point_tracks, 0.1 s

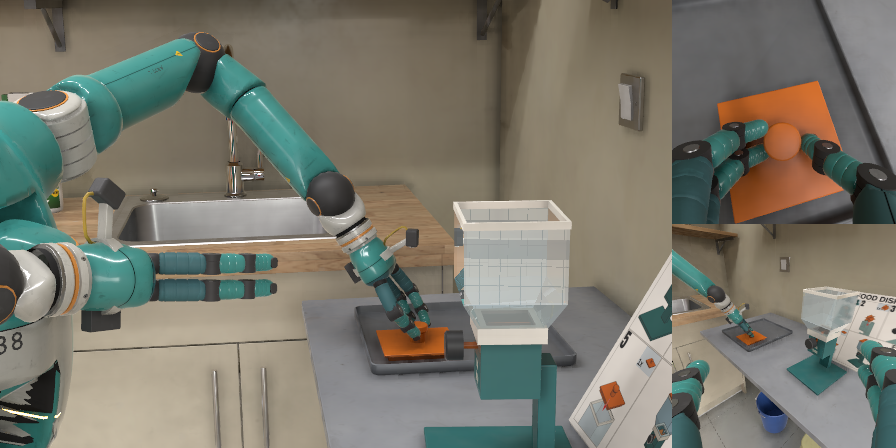R -123 42 931, 65 -2 76, 76 5 -64, 126, tips 0 -75 146, 12 74 147, -12 74 147. L 119 153 1504, 54 84 7, -22 22 -95, 25, tips 0 22 146, 12 -22 147, -12 -19 147. Base. Camera 529, -2 -97 -22
0: (97.7, 275.4, 0.839)
1: (153.4, 262.3, 0.978)
2: (259.2, 274.5, 0.884)
3: (0.000, -0.075, 0.146)
4: (0.012, 0.074, 0.147)
5: (-0.012, 0.074, 0.147)
10: (370.7, 258.1, 1.496)
11: (411.3, 329.0, 1.483)
12: (415.6, 319.5, 1.526)
13: (0.000, 0.022, 0.146)
14: (0.012, -0.022, 0.147)
15: (-0.012, -0.019, 0.147)
base: (0.000, 0.000, 0.000)

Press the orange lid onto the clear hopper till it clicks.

0: (97.6, 275.4, 0.839)
1: (153.3, 262.2, 0.978)
2: (259.2, 274.4, 0.884)
10: (370.7, 258.1, 1.496)
11: (412.1, 327.1, 1.491)
12: (414.8, 321.2, 1.518)
13: (0.000, 0.011, 0.143)
14: (0.012, -0.014, 0.145)
15: (-0.012, -0.014, 0.145)
